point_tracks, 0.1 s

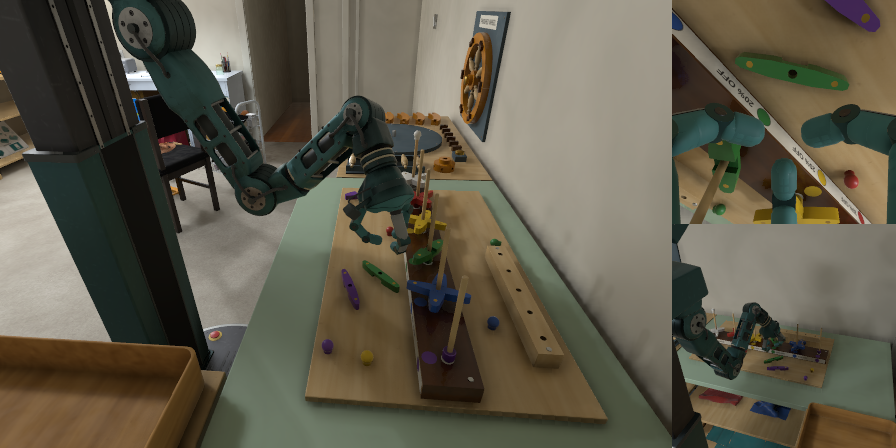R 105 39 704, 16 85 51, -30 -45 84, 29, tips 0 -24 136, 19 11 135, -19 11 135. Base. Camera 476, -1 -86 -51
0: (383.5, 187.6, 0.644)
1: (394.6, 249.7, 0.684)
2: (383.9, 237.2, 0.725)
3: (0.000, -0.024, 0.136)
4: (0.019, 0.011, 0.135)
5: (-0.019, 0.011, 0.135)
base: (0.000, 0.000, 0.000)

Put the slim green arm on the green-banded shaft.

0: (371.0, 190.6, 0.660)
1: (379.3, 253.5, 0.691)
2: (373.2, 242.7, 0.732)
3: (0.000, -0.023, 0.135)
4: (0.018, 0.011, 0.135)
5: (-0.018, 0.011, 0.135)
